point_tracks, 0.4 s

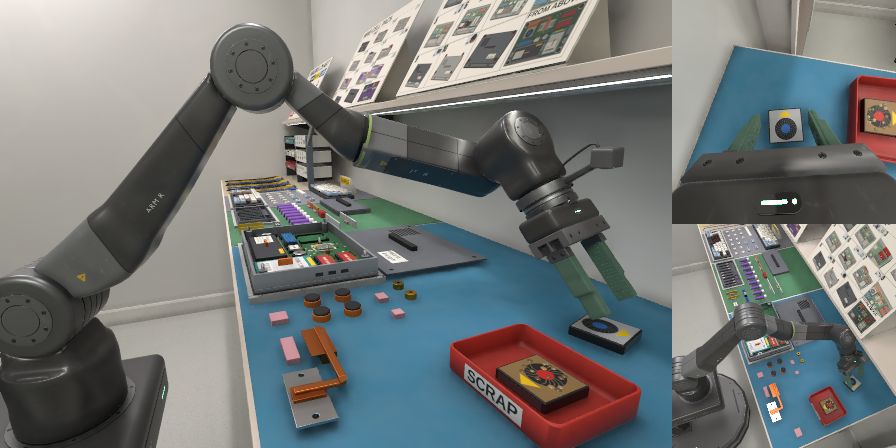R 328 89 443, 38 88 -30, -82 17 -55, 68. Base. Camera 256, -3 -97 -24
0: (553.0, 210.3, 0.478)
1: (622.6, 287.2, 0.467)
2: (592.9, 307.6, 0.418)
base: (0.000, 0.000, 0.000)

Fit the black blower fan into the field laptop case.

0: (551.0, 219.1, 0.482)
1: (620.5, 295.1, 0.472)
2: (589.4, 317.3, 0.421)
